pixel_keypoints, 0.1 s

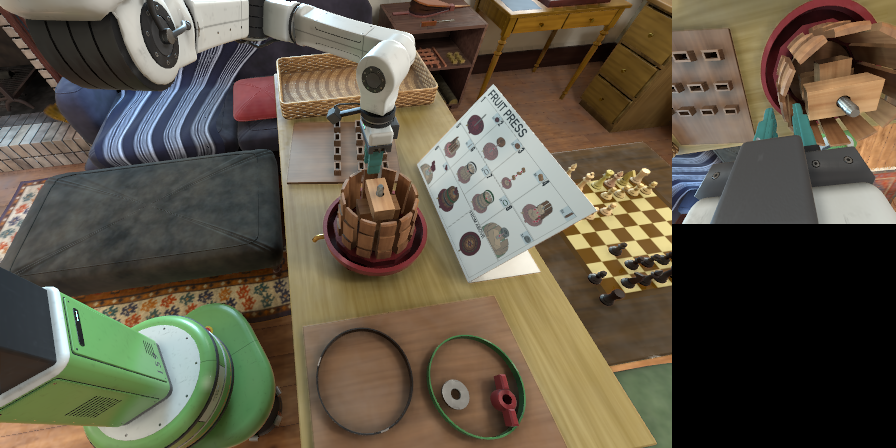R 86 -144 719, 2 57 82, 15 81 -57, 26. Base. Camera 705, -1 -57 -82

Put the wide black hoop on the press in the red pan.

R541330435535390445539411443 B500500500
